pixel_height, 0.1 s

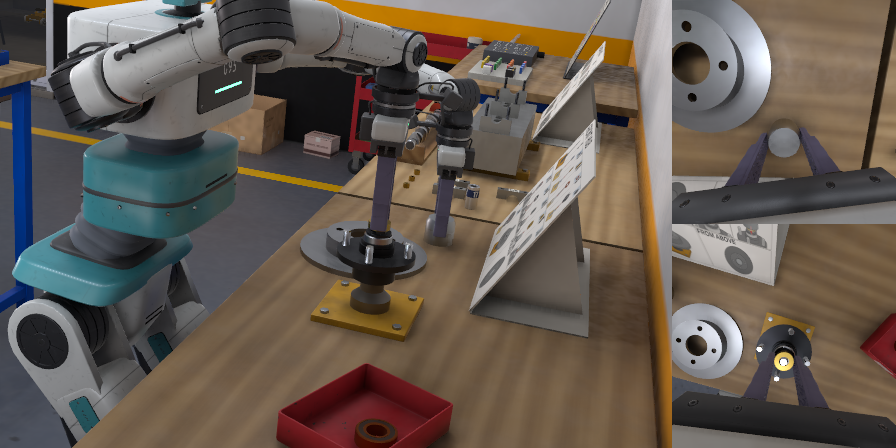R 116 463 1303, 1 100 0, -14 0 -99, 34. L 266 590 1655, 0 100 0, 10 0 100, 57. Base. Camera 625, 4 35 94, 99 -10 0

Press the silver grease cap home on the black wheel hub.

R379219160500500500486 L439224035500500500486 B500500500
